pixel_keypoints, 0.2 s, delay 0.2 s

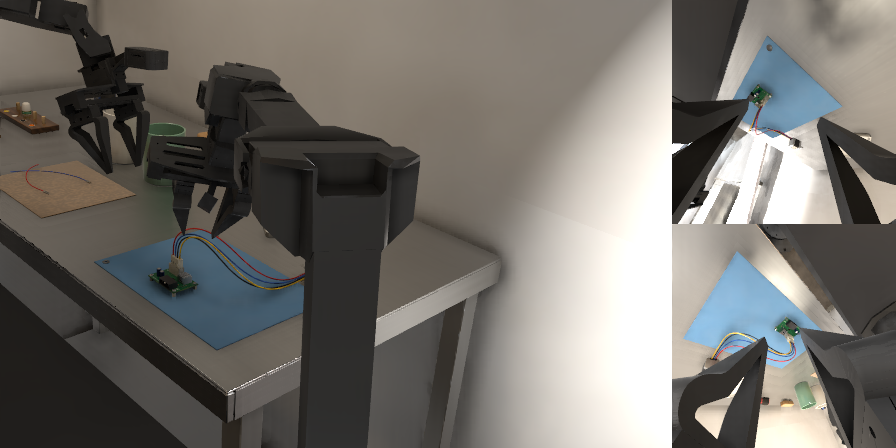R -158 1 893, -33 68 65, -93 -12 -35, 32. L -298 -89 1078, 29 95 12, 34 -22 92, 66. Camera 520, 9 -91 -41

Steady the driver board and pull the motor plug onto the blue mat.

R395413512377511517340514507 L265300526316412502266423514
